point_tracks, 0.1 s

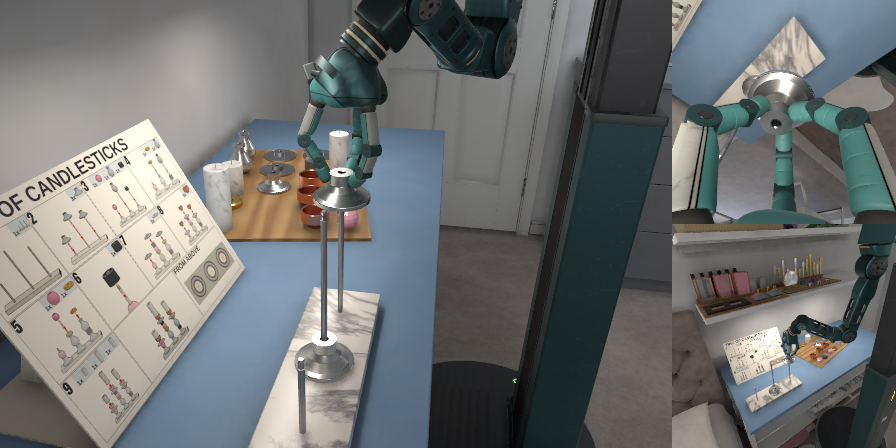R 12 -70 765, -5 93 36, 99 1 12, 25, tips 0 -25 152, 12 7 148, -20 12 152. Base. Camera 1285, 1 -89 -45
0: (348.8, 80.7, 0.723)
1: (327.2, 170.9, 0.763)
2: (360.0, 171.5, 0.768)
3: (0.000, -0.025, 0.152)
4: (0.012, 0.007, 0.148)
5: (-0.020, 0.012, 0.152)
base: (0.000, 0.000, 0.000)

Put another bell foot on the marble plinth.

0: (348.7, 84.7, 0.725)
1: (332.5, 174.5, 0.766)
2: (354.3, 174.9, 0.769)
3: (0.000, -0.012, 0.147)
4: (0.007, 0.002, 0.145)
5: (-0.007, -0.001, 0.145)
